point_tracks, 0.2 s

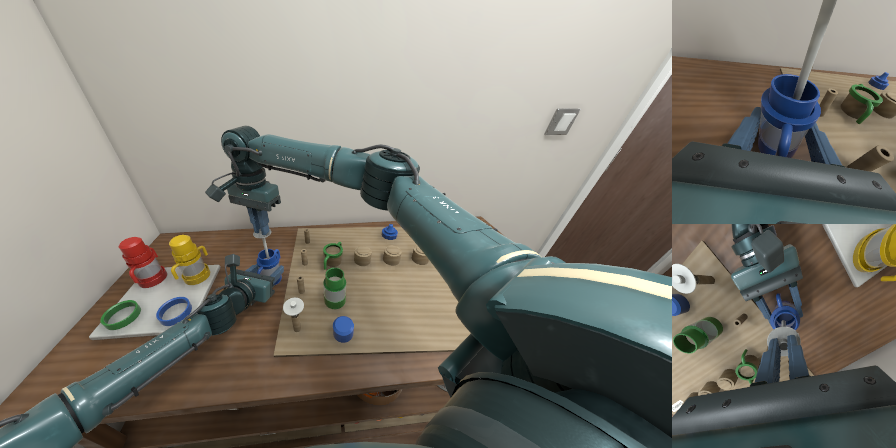R -189 11 569, 0 83 55, -93 -21 31, 12. L -192 128 649, 23 -26 94, 97 15 -20, 57. Base. Head -35 34. Camera 1334, 0 -83 -56
0: (250.6, 183.5, 0.502)
1: (265.6, 228.8, 0.564)
2: (255.3, 226.1, 0.574)
10: (243.2, 289.7, 0.537)
11: (280.9, 269.7, 0.641)
12: (256.7, 264.8, 0.657)
base: (0.000, 0.000, 0.000)
head: (-0.607, 0.592)

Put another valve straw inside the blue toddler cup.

0: (254.4, 200.2, 0.527)
1: (266.4, 241.2, 0.591)
2: (260.2, 239.4, 0.597)
10: (243.4, 289.7, 0.537)
11: (279.6, 269.4, 0.643)
12: (258.4, 265.0, 0.656)
head: (-0.606, 0.592)
